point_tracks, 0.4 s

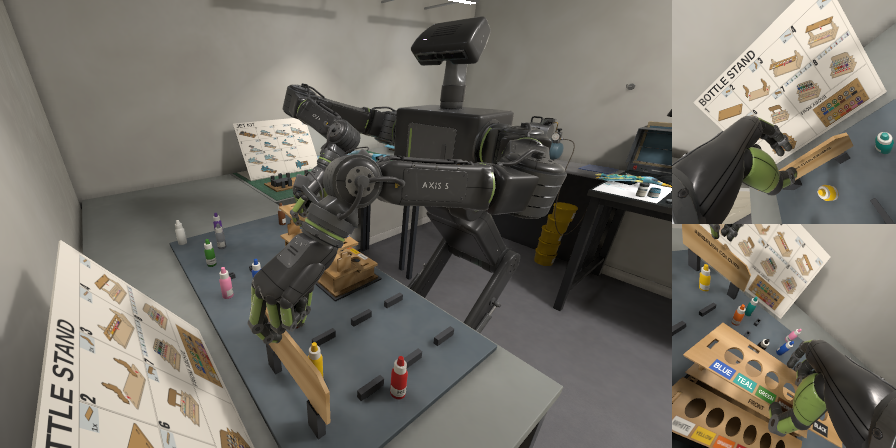R -54 -3 793, 2 90 43, -81 27 -53, 38, tips 16 10 114, 15 82 111, 6 45 63, -10 43 56, -22 42 51. L -71 142 453, 1 91 42, 81 -26 53, 24, tips 15 -27 124, 23 -66 125, 7 -67 125, -9 -41 66, -21 -39 60. Base. Camera 1283, -1 -91 -42
0: (310.9, 175.2, 0.742)
1: (323.0, 218.9, 0.809)
2: (303.3, 225.1, 0.778)
3: (0.016, 0.010, 0.114)
4: (0.015, 0.082, 0.111)
5: (0.006, 0.045, 0.063)
6: (-0.010, 0.043, 0.056)
7: (-0.022, 0.042, 0.051)
10: (278.0, 249.6, 0.403)
11: (298.8, 316.7, 0.465)
12: (271.1, 329.9, 0.442)
13: (0.015, -0.027, 0.124)
14: (0.023, -0.066, 0.125)
15: (0.007, -0.067, 0.125)
16: (-0.009, -0.041, 0.066)
17: (-0.021, -0.039, 0.060)
base: (0.000, 0.000, 0.000)

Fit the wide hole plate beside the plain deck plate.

0: (310.0, 177.2, 0.746)
1: (320.3, 221.5, 0.807)
2: (305.8, 226.2, 0.785)
3: (0.017, 0.035, 0.108)
4: (0.018, 0.060, 0.104)
6: (-0.010, 0.043, 0.057)
10: (278.3, 249.4, 0.403)
11: (299.1, 316.6, 0.465)
12: (271.4, 329.8, 0.442)
14: (0.023, -0.067, 0.125)
17: (-0.021, -0.038, 0.060)
